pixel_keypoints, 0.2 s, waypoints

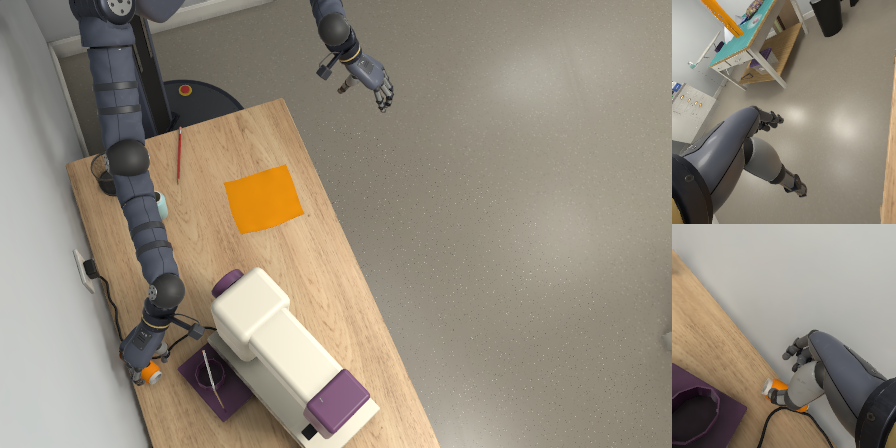R -406 323 1469, -3 57 82, -63 63 -46, 33, tips 15 13 124, 15 80 126, 6 43 74, -10 40 66, -21 39 60. L 68 -317 1679, -9 38 92, -92 -38 6, 96, tips 15 12 123, 21 -106 124, 4 -106 125, -13 -107 122, -28 -104 102. Camera 1629, 9 -38 -92

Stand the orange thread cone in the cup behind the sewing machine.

R307685513t500500500i500500500m500500500r500500500l500500500 L531277512
